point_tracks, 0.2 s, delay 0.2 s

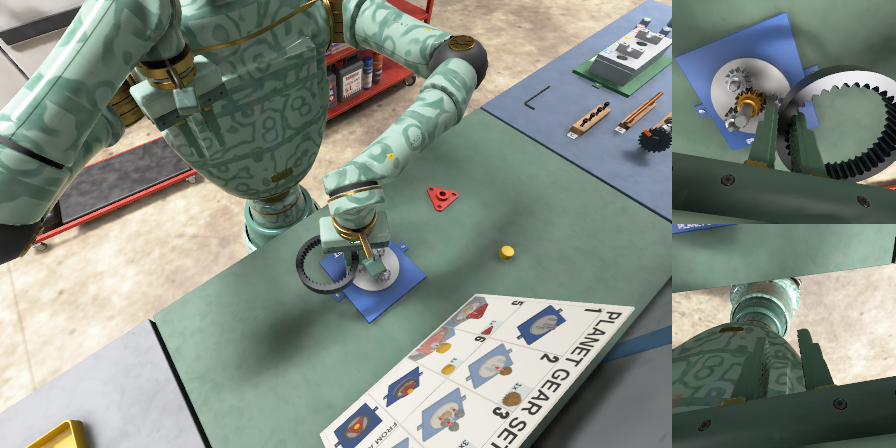R -211 -132 534, 5 55 84, -72 59 -35, 27. L 36 66 626, 5 54 84, -99 11 0, 13. Base. Camera 690, -4 -55 -84
0: (172.6, 75.5, 0.433)
1: (218.7, 135.8, 0.542)
2: (193.9, 150.4, 0.526)
10: (353.1, 223.8, 0.525)
11: (345.0, 258.4, 0.626)
12: (362.2, 256.5, 0.626)
base: (0.000, 0.000, 0.000)

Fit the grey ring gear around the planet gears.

0: (172.7, 75.2, 0.434)
1: (218.6, 135.7, 0.542)
2: (193.8, 150.2, 0.526)
10: (401.5, 208.4, 0.541)
11: (388.9, 244.1, 0.641)
12: (399.3, 243.2, 0.641)
